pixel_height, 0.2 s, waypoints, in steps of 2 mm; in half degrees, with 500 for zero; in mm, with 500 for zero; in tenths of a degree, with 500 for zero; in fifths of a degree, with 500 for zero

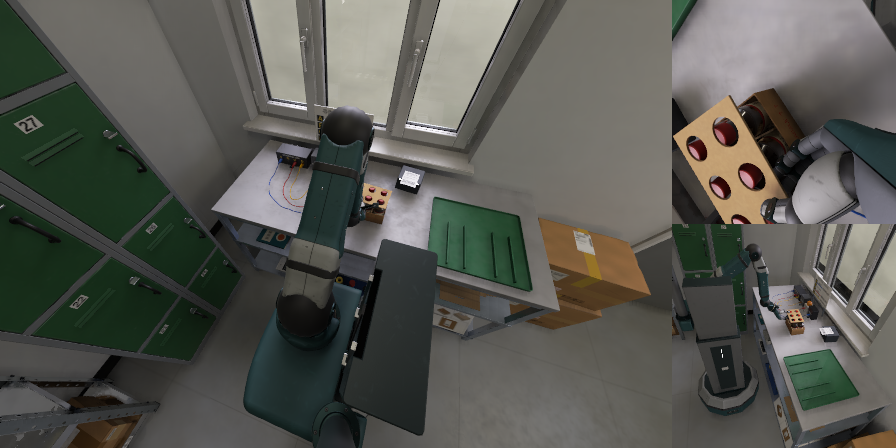R 111 726 643, 17 11 98, 15 98 -13, 16, tips 15 31 125, 24 63 125, 6 63 125. Base. Head -72 54. Camera 1606, 0 81 58, 100 0 0

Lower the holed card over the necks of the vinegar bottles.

R360200440493503505499t500501499i500500500m500500500 E501500
